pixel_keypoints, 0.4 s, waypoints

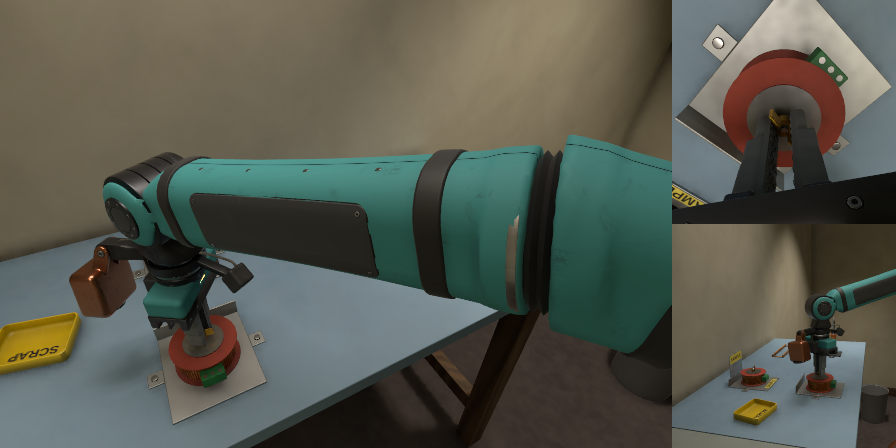R -194 155 541, 0 81 58, -9 58 -81, 12. Camera 506, 0 -81 -58

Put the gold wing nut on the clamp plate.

R345567500373633524355688474
